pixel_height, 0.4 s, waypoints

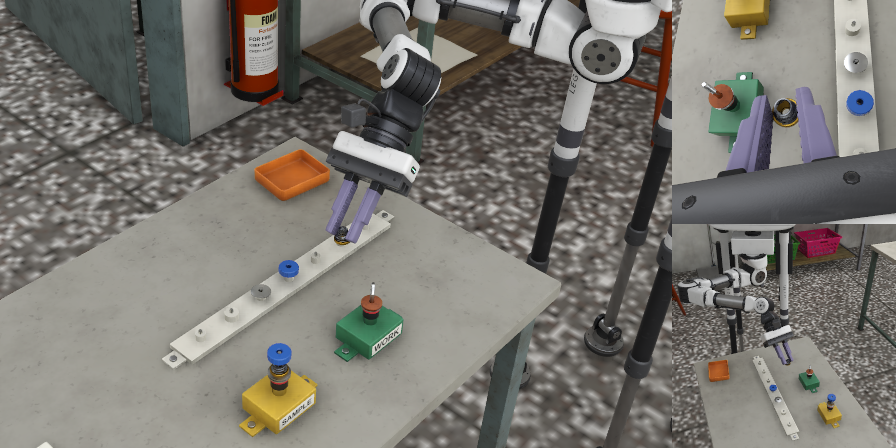R 41 791 986, -38 67 -64, -86 0 52, 20. Base. Camera 909, 2 62 78, 100 -4 0

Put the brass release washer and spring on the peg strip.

R323227080501534500480
